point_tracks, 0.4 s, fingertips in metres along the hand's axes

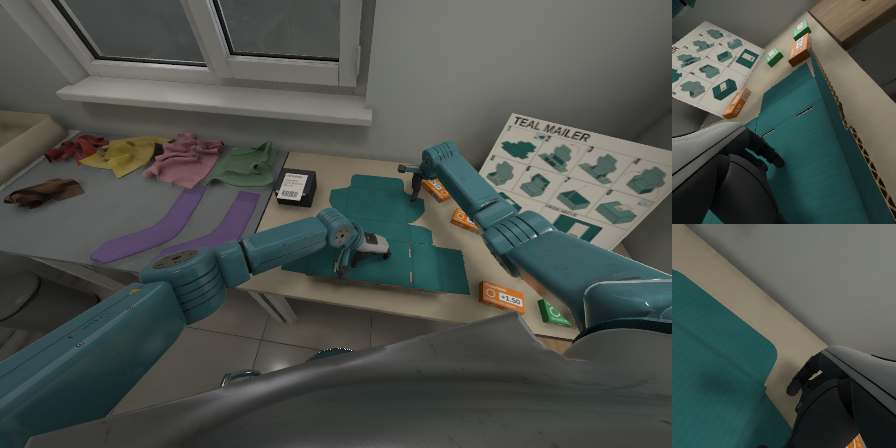R 269 -107 785, -5 70 71, 27 -67 69, 38, tips 15 9 119, 16 79 111, 6 44 74. L 102 107 656, 1 56 83, -97 21 -13, 58, tips 15 4 124, 15 -94 126, 6 -44 66. Base. Head -13 56. Camera 617, 0 -57 -82
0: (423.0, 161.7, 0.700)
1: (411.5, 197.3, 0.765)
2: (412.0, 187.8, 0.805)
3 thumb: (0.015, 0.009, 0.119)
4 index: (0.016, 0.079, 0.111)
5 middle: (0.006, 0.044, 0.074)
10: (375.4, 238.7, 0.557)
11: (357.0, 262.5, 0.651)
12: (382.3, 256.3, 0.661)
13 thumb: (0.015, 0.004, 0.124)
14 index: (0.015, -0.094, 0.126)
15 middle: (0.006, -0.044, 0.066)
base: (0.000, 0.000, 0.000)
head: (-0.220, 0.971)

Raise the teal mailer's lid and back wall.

0: (421.7, 164.3, 0.711)
1: (410.5, 198.4, 0.779)
2: (410.9, 190.5, 0.813)
3 thumb: (0.015, 0.017, 0.109)
4 index: (0.016, 0.076, 0.108)
10: (373.2, 242.2, 0.570)
11: (357.4, 264.5, 0.664)
12: (377.6, 259.7, 0.673)
13 thumb: (0.015, -0.004, 0.125)
14 index: (0.015, -0.090, 0.126)
15 middle: (0.006, -0.044, 0.068)
